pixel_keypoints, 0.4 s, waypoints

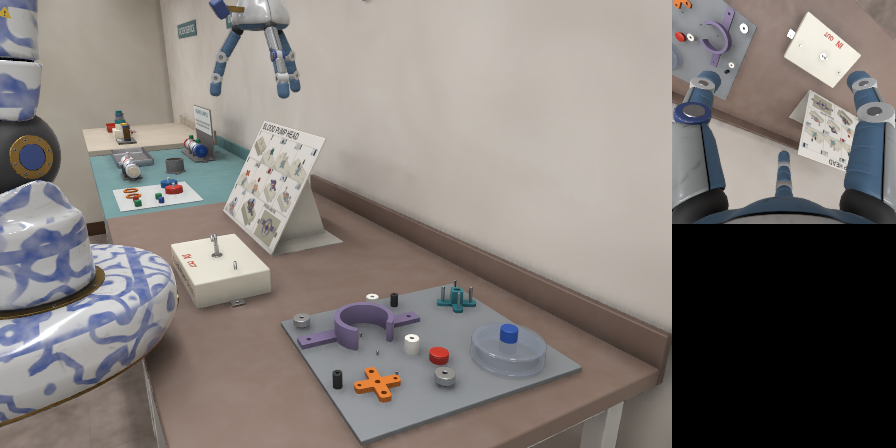R -117 -225 827, 2 95 31, -46 -27 85, 142, tips 0 -82 147, 71 41 147, -71 41 147. Base. Camera 411, -2 -95 -31

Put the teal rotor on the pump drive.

R435191501457312510425305492t500513500i489494500m511494500 B501500500
